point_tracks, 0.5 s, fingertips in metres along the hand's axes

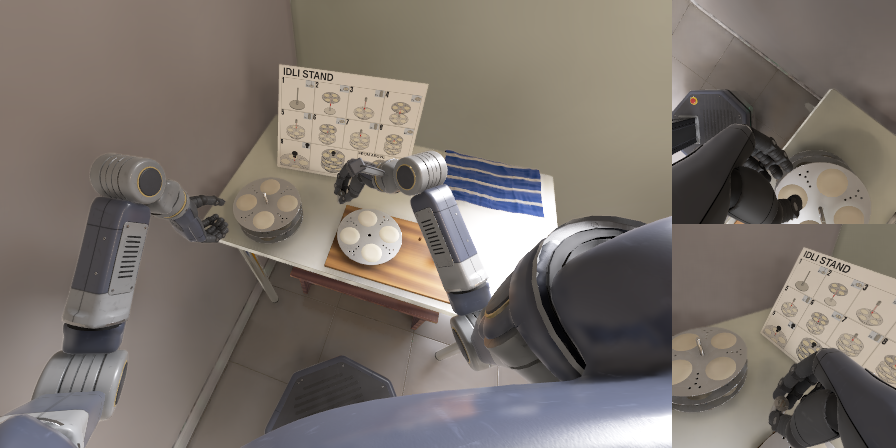R 14 -69 685, -44 55 71, -23 -83 50, 10, tips 16 35 124, 22 60 125, 4 59 125, -12 54 122, -28 56 109. L -268 -29 642, 40 -25 88, 38 -83 -41, 27, tips 15 -26 125, 21 -67 126, 4 -67 125, -13 -68 121, -28 -70 109. Base. Camera 710, 0 -53 -85
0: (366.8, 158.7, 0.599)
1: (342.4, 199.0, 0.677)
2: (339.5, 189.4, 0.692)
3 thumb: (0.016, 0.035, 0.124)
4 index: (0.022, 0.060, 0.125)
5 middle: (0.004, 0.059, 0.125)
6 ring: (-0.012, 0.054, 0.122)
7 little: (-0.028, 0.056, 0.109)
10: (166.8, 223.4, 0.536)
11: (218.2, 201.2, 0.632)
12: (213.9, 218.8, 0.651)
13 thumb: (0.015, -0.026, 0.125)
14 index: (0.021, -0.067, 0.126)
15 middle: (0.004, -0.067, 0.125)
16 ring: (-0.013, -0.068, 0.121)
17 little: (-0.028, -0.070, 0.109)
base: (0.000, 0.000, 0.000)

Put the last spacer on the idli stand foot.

0: (311.8, 148.8, 0.592)
1: (293.0, 187.3, 0.676)
2: (292.6, 180.7, 0.686)
3 thumb: (0.016, 0.046, 0.120)
4 index: (0.021, 0.054, 0.123)
5 middle: (0.004, 0.054, 0.124)
7 little: (-0.028, 0.057, 0.109)
10: (166.8, 223.3, 0.536)
11: (218.2, 201.3, 0.633)
12: (214.0, 218.8, 0.651)
16 ring: (-0.013, -0.068, 0.122)
17 little: (-0.028, -0.069, 0.109)
